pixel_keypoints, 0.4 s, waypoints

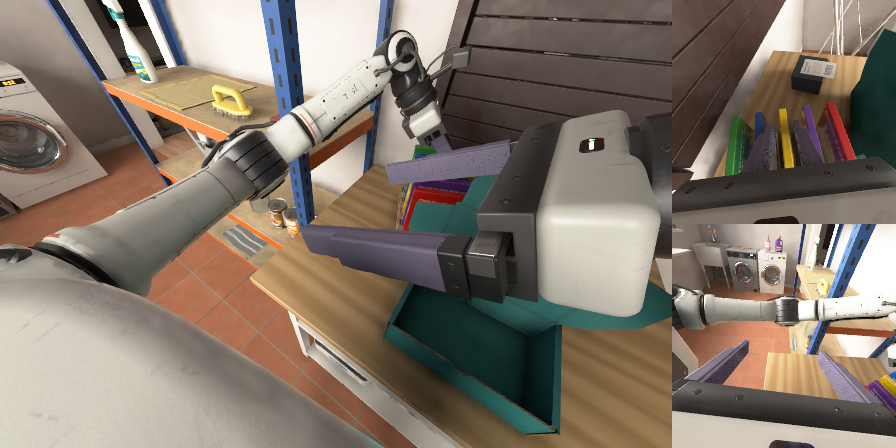R 29 -24 230, -68 -4 73, 64 -52 56, 128. L 267 -118 496, 65 64 41, -25 69 -68, 35. Base. Camera 452, 0 -70 -72

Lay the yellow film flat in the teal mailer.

R675454499 L598370530625444528621424526 B500500500
